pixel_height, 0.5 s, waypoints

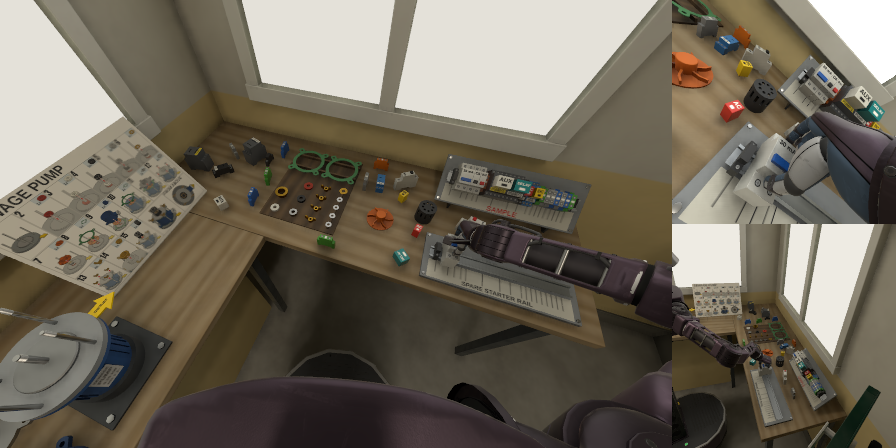R 328 579 325, -1 100 0, 34 0 94, 27, tips 12 12 105, 12 64 105, 5 38 53, -9 36 47, -18 35 43. Base. Camera 662, 0 83 56, 100 0 0

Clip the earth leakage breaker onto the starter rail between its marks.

R451245072500500500485t502516497i502484497m500500501r500500500l501499501 B500500500
